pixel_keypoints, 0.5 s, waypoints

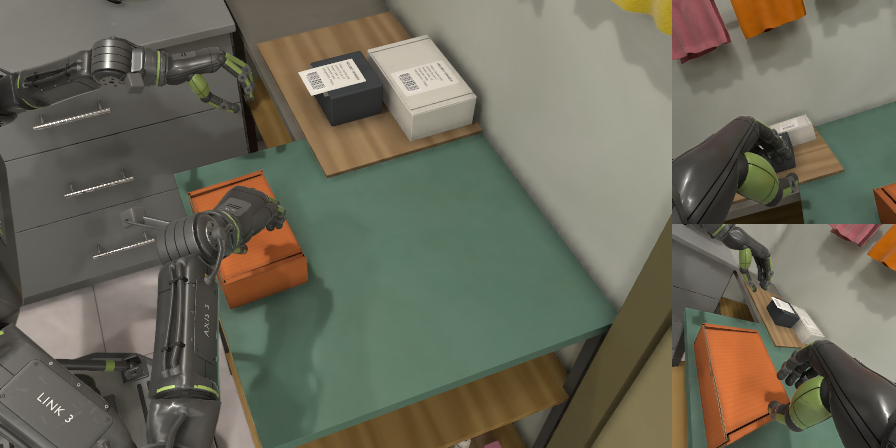R -133 15 1067, 10 43 90, 35 -86 38, 29, tips 15 25 124, 21 70 126, 4 69 125, -12 70 122, -27 72 109. L -169 -220 1256, 63 57 52, -73 67 14, 18, tips 16 -30 123, 21 -62 125, 4 -63 125, -12 -66 121, -28 -68 109. Base. Camera 1728, -1 -64 -77

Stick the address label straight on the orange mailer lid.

R393458501405537500419491501t500500500i500500500m500500500r500500500l500500500 L355245512406309519419280512t499502501i500497501m500497501r500500500l500499500 B500500500
